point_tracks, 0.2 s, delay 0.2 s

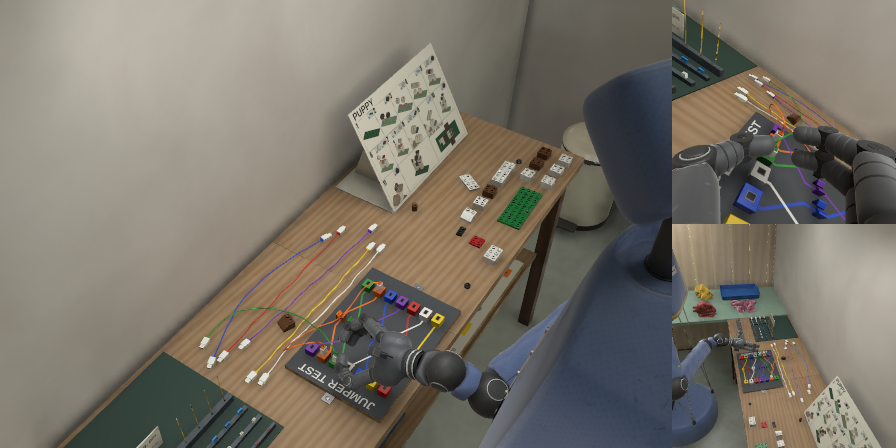R 13 265 1674, -75 -7 65, 31 -91 26, 19, tips 0 -22 159, 15 20 160, -15 20 160. Base. Camera 1445, -1 -72 -69
0: (385.8, 357.0, 1.596)
1: (338.3, 355.7, 1.669)
2: (343.8, 338.3, 1.680)
3: (0.000, -0.022, 0.159)
4: (0.015, 0.020, 0.160)
5: (-0.015, 0.020, 0.160)
base: (0.000, 0.000, 0.000)

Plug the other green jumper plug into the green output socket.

0: (371.5, 334.6, 1.595)
1: (329.7, 337.5, 1.679)
2: (327.7, 319.9, 1.674)
5: (-0.015, 0.021, 0.161)
